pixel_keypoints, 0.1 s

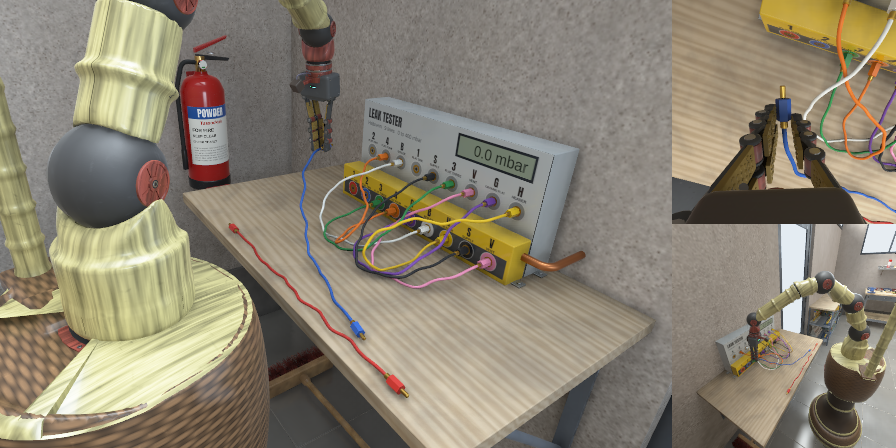R -36 -212 1199, 3 86 51, 80 29 -52, 16. Base. Camera 527, 4 -90 -43

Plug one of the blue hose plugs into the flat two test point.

R496309510496376506501379511 B500500500
